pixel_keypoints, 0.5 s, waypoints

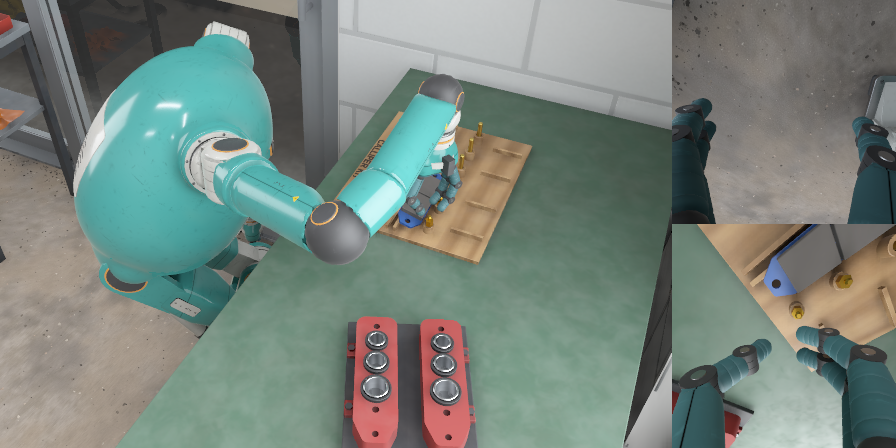R 172 -35 1313, 1 73 68, 84 -37 39, 23, tips 0 -20 144, 12 19 145, -12 19 145. L -256 93 2249, 0 73 68, 10 68 -73, 126, tips 0 75 145, 12 -74 147, -12 -74 147. Base. Camera 1812, 0 -73 -68

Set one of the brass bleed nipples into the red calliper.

R597396523581480520603464523t500495502i500504502m500505502 B500500500
